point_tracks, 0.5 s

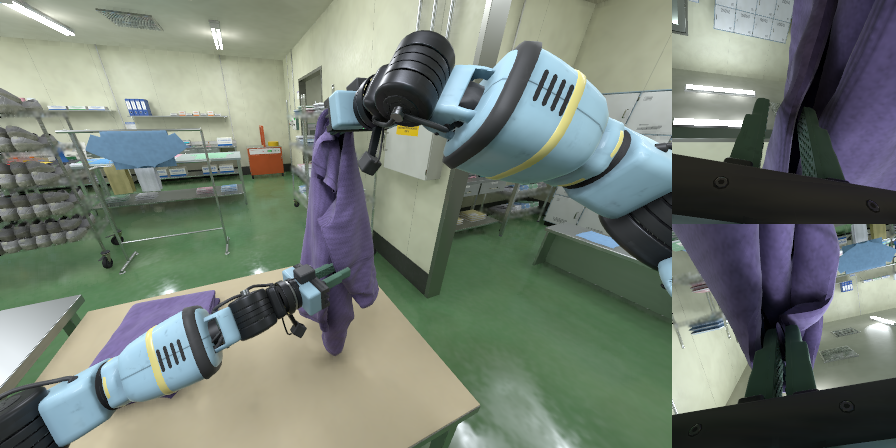R 3 -188 449, -41 -13 90, -91 18 -38, 5. L 10 107 537, 78 -28 56, -63 -32 71, 26. Base. Head -5 25. Camera 1465, 0 -91 -42
0: (370.1, 107.2, 0.341)
1: (342.4, 127.0, 0.454)
2: (330.8, 127.2, 0.444)
10: (294.3, 291.3, 0.470)
11: (333.2, 264.2, 0.554)
12: (345.7, 273.3, 0.521)
base: (0.000, 0.000, 0.000)
head: (-0.086, 0.436)

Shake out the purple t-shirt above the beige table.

0: (370.1, 106.9, 0.340)
1: (341.1, 126.6, 0.452)
2: (331.9, 126.8, 0.445)
10: (300.3, 287.6, 0.479)
11: (337.6, 261.5, 0.563)
12: (350.3, 270.2, 0.530)
